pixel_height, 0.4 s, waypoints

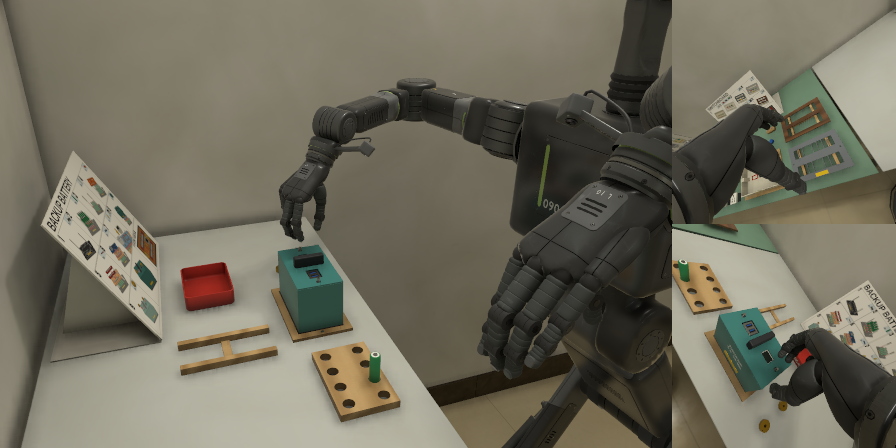R -61 477 1001, 1 100 1, -66 1 -75, 42, tips 15 18 124, 24 75 125, 6 75 125, -10 40 66, -22 39 60. L 184 287 395, 0 100 0, 91 0 42, 96, tips 15 12 123, 21 -106 124, 4 -106 125, -13 -107 122, -28 -104 102. Base. Camera 627, 0 42 91, 100 0 0

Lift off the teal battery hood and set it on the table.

R307244151499559501500t500500500i500500500m500500500r500500499l501500500 L543330340 B500500500
